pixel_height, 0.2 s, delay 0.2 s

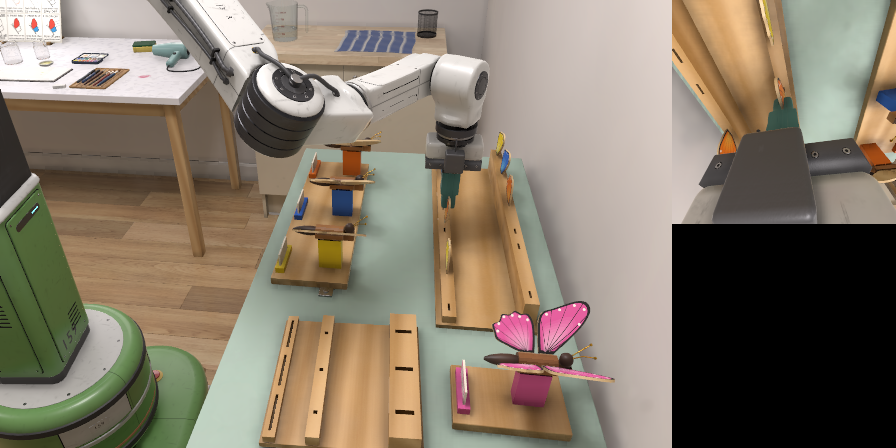R 198 542 876, 0 100 0, -99 0 13, 2. Base. Camera 638, -1 56 83, 100 2 0

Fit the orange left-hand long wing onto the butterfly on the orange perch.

R444178131496492504498 B500500500
